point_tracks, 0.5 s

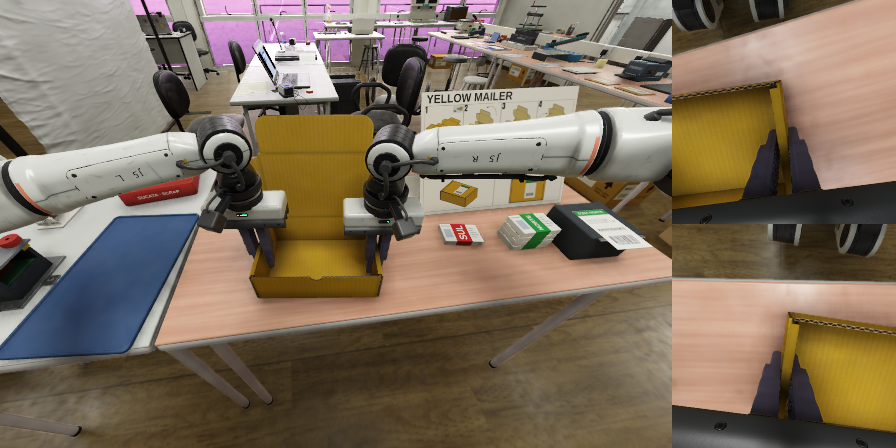R 79 87 512, 1 71 70, -100 2 0, 9. L -149 76 510, 1 71 70, -100 2 0, 12. Base. Head 0 44. Camera 1241, 0 -72 -70
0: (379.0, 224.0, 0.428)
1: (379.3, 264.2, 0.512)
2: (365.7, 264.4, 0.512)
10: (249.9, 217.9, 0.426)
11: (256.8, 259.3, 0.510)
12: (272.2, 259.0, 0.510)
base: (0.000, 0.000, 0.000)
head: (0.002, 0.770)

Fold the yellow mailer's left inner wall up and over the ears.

0: (376.1, 224.1, 0.427)
1: (380.8, 264.2, 0.511)
2: (360.2, 264.6, 0.512)
10: (248.9, 220.4, 0.432)
11: (258.5, 261.2, 0.515)
12: (267.9, 261.1, 0.516)
